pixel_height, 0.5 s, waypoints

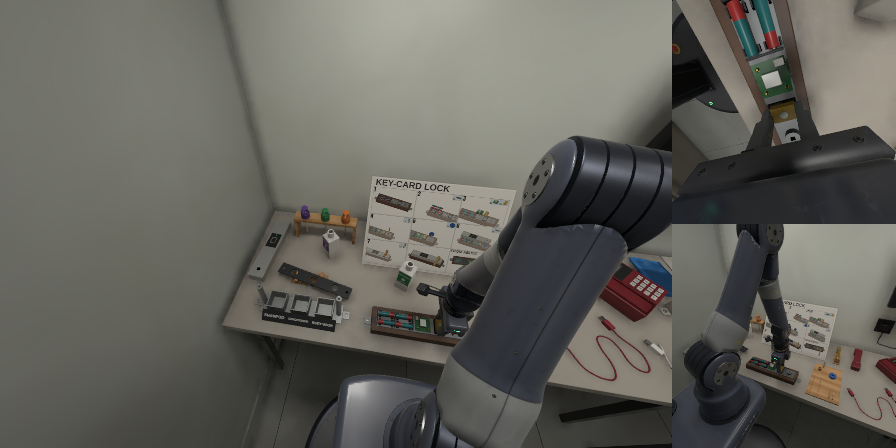R 294 717 277, 0 100 0, 16 0 99, 32. Base. Camera 768, 0 73 68, 100 0 0

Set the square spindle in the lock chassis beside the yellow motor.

R440323058500500500515 B500500500
